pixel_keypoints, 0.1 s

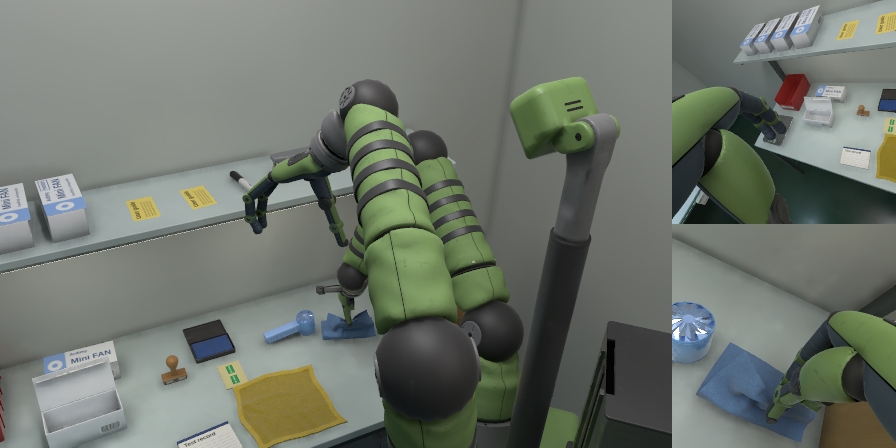R 36 262 1876, 7 85 52, -7 -52 85, 0, tips 16 33 146, 15 47 143, 7 35 71. L -55 12 1063, -1 85 53, 94 19 -28, 118, tips 15 27 141, 23 -110 144, 6 -110 144. Camera 1283, 1 -85 -53

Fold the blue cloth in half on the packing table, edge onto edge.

R510607486513662488513655488t499509499i501492496m500500497 L463407500506522500424498500
